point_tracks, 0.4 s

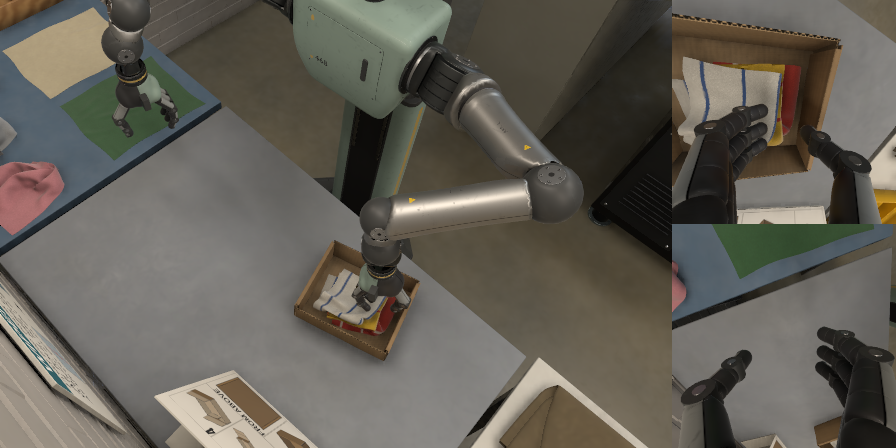R -434 -233 1264, -8 50 86, 84 -43 33, 76, tips 0 -47 145, 23 46 146, 0 46 146, -23 45 147. L 103 172 1205, 8 57 81, 89 32 -31, 37, tips 0 28 145, 23 -27 147, 0 -27 147, -23 -27 147. Base. Camera 1202, 8 -50 -86
0: (135.3, 85.1, 1.160)
1: (127.4, 130.0, 1.248)
2: (166.8, 115.0, 1.279)
3: (0.000, -0.047, 0.145)
4: (0.023, 0.046, 0.146)
5: (0.000, 0.046, 0.146)
6: (-0.023, 0.045, 0.147)
10: (381.0, 274.0, 1.107)
11: (393.6, 305.9, 1.196)
12: (369.7, 296.4, 1.214)
13: (0.000, 0.028, 0.145)
14: (0.023, -0.027, 0.147)
15: (0.000, -0.027, 0.147)
16: (-0.023, -0.027, 0.147)
base: (0.000, 0.000, 0.000)

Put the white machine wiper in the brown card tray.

0: (135.2, 85.1, 1.160)
1: (127.5, 130.0, 1.248)
2: (166.7, 115.0, 1.279)
6: (-0.023, 0.045, 0.146)
10: (380.9, 264.8, 1.078)
11: (396.9, 300.2, 1.167)
12: (357.9, 283.1, 1.190)
13: (0.000, 0.047, 0.145)
14: (0.023, -0.046, 0.147)
15: (0.000, -0.045, 0.147)
16: (-0.023, -0.045, 0.147)
